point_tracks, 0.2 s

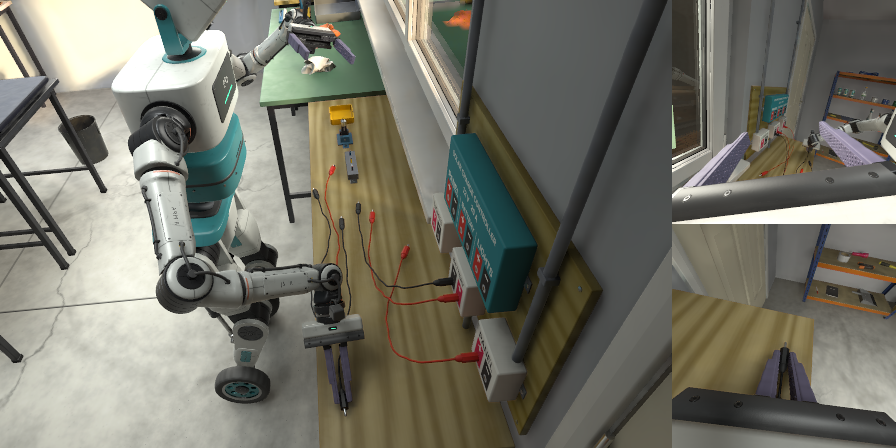R 14 372 965, 15 99 -2, -99 15 -6, 16. L -19 -457 1215, 39 66 -64, -89 8 -46, 128. Base. Camera 948, -7 -73 -68
0: (333.4, 339.6, 0.967)
1: (349.8, 393.2, 0.966)
2: (333.4, 396.0, 0.964)
10: (312.2, 38.2, 1.292)
11: (303.1, 52.9, 1.181)
12: (351.6, 57.7, 1.248)
base: (0.000, 0.000, 0.000)

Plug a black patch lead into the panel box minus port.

0: (330.8, 332.3, 0.959)
1: (346.1, 386.2, 0.958)
2: (337.0, 388.4, 0.956)
10: (312.2, 38.2, 1.292)
11: (303.0, 52.9, 1.181)
12: (351.5, 57.7, 1.249)
